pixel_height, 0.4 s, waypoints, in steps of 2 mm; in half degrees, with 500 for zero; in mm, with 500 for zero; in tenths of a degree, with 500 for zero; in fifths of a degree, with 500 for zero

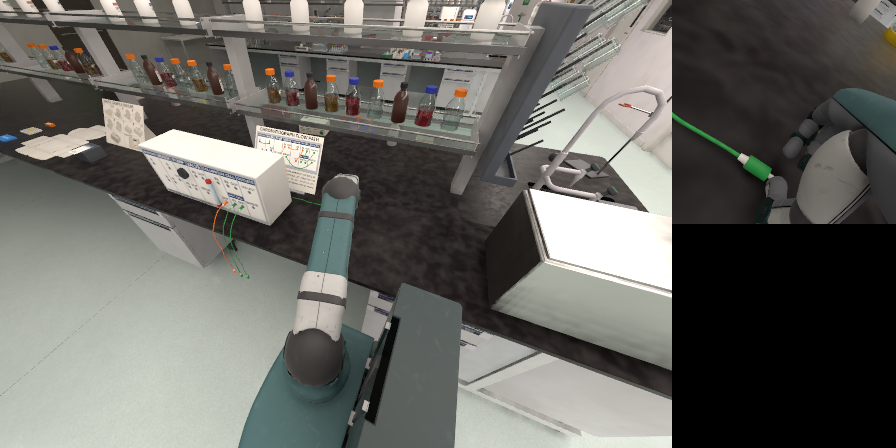R 54 770 850, -17 98 7, 38 0 92, 12, tips 17 28 107, 17 66 108, 6 44 74. Base. Head -66 46. Camera 1595, 0 72 70, 100 0 0

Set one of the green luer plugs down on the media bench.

R342211403501500502496t501505500i501495500m500500500 B500500500 E501500
